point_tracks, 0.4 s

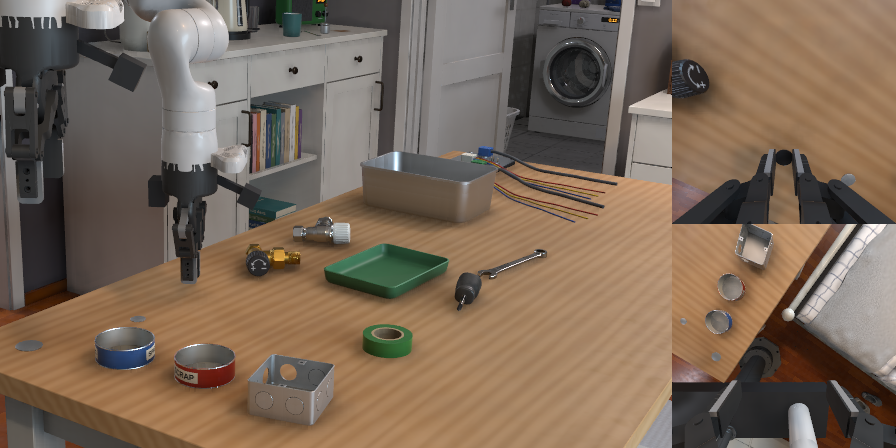R -271 -44 917, -4 96 29, 7 29 -95, 85. L -201 53 1374, -3 96 29, -3 28 -96, 18. Camera 501, 4 -96 -29
0: (34.3, 43.8, 0.882)
1: (52.1, 162.3, 0.967)
2: (27.7, 190.2, 0.867)
10: (188.7, 177.2, 1.340)
11: (187.0, 266.2, 1.356)
12: (191.8, 257.3, 1.393)

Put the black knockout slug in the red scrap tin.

0: (34.3, 43.9, 0.882)
1: (52.1, 162.4, 0.967)
2: (27.7, 190.3, 0.866)
10: (192.3, 167.3, 1.267)
11: (190.3, 261.1, 1.284)
12: (194.9, 252.5, 1.318)
